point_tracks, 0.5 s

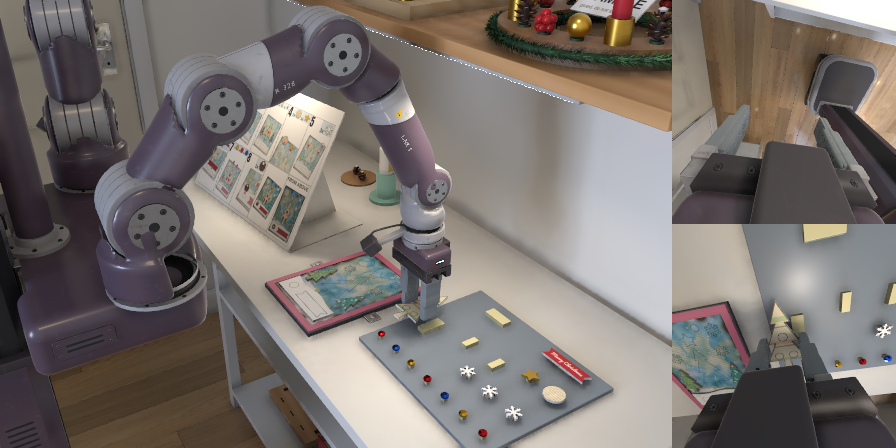R 139 132 1134, 2 87 49, 50 41 -76, 42. L -503 -109 1452, 3 88 48, 49 40 -77, 94. Base. Camera 1495, -3 -88 -48
0: (420.8, 240.2, 1.075)
1: (407.5, 293.1, 1.157)
2: (429.3, 311.7, 1.110)
10: (88.1, 118.6, 1.395)
11: (105.6, 181.6, 1.408)
12: (93.6, 163.2, 1.496)
base: (0.000, 0.000, 0.000)

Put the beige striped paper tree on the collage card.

0: (359.4, 215.1, 1.146)
1: (352.1, 267.8, 1.224)
2: (367.5, 281.7, 1.184)
10: (87.9, 118.7, 1.395)
11: (105.5, 181.6, 1.409)
12: (93.5, 163.3, 1.497)
